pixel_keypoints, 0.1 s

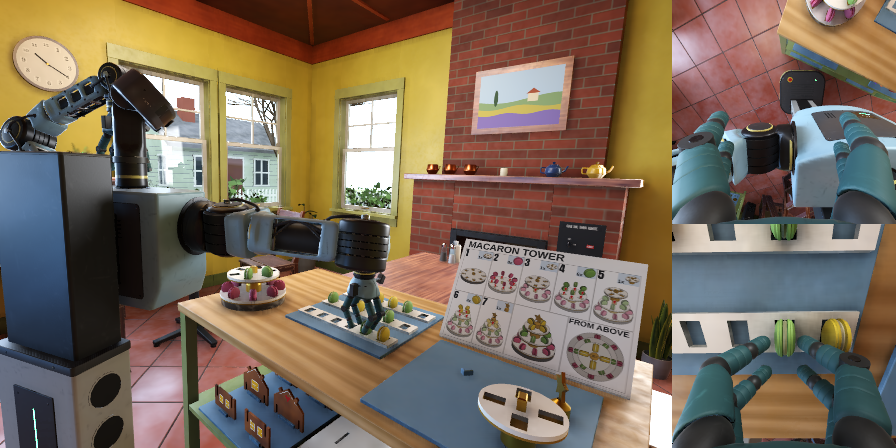R 71 273 961, -3 99 14, 74 11 -66, 27, tips 19 -22 131, 19 22 131, -19 22 131, -19 -22 131. L -564 -154 937, -3 99 14, 94 8 -34, 112, tips 19 66 131, 19 -66 131, -19 -66 131, -19 66 131. Base. Camera 451, 3 -99 -14

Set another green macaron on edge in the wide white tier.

R527590500519650498531656504t500505500i500495500m500496500r500504500 L286343500 B500500500
